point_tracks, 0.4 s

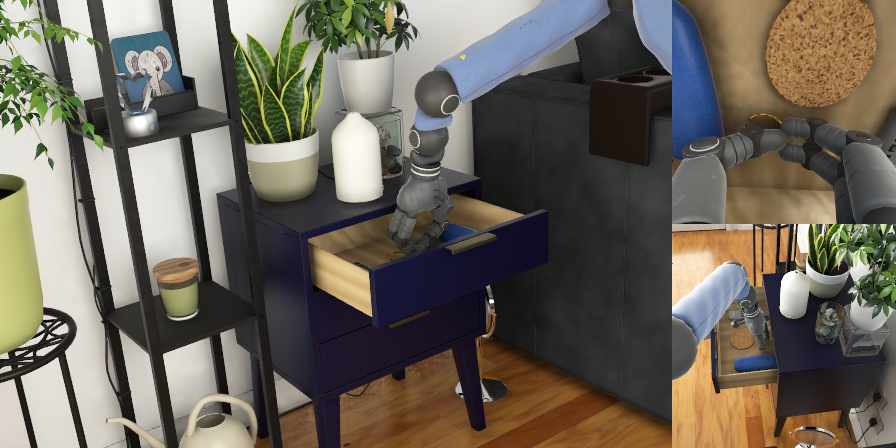R 171 54 1861, -4 86 50, -83 25 -49, 0, tips 0 -9 157, 15 6 159, -15 5 159. Camera 1225, -9 -94 -34
0: (421.3, 198.8, 1.800)
1: (419.8, 247.3, 1.866)
2: (412.3, 249.8, 1.856)
3: (0.000, -0.009, 0.157)
4: (0.015, 0.006, 0.159)
5: (-0.015, 0.005, 0.159)

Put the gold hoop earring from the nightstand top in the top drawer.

0: (421.4, 202.4, 1.806)
1: (419.6, 250.8, 1.871)
2: (412.1, 253.3, 1.861)
3: (0.000, -0.008, 0.157)
4: (0.015, 0.005, 0.158)
5: (-0.015, 0.004, 0.158)
